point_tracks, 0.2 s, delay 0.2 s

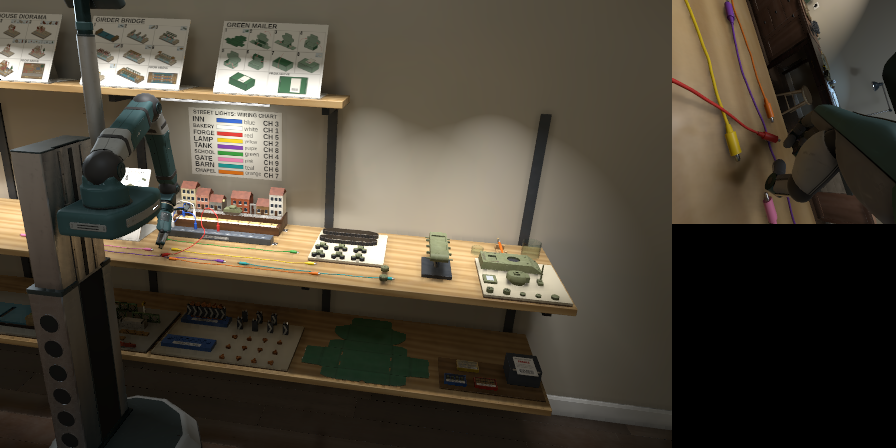R -677 89 1967, -33 91 24, 29 34 -89, 12, tips 17 28 106, 17 66 108, 6 43 74. Base. Camera 822, 4 -94 -35
0: (166.6, 217.5, 1.938)
1: (158.6, 244.5, 1.981)
2: (158.5, 247.7, 1.952)
3: (0.017, 0.028, 0.106)
4: (0.017, 0.066, 0.108)
5: (0.006, 0.043, 0.074)
base: (0.000, 0.000, 0.000)

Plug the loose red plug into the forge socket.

0: (171.1, 224.1, 1.928)
1: (162.3, 250.8, 1.970)
2: (161.9, 254.0, 1.942)
3: (0.017, 0.030, 0.106)
4: (0.017, 0.064, 0.108)
5: (0.007, 0.043, 0.074)
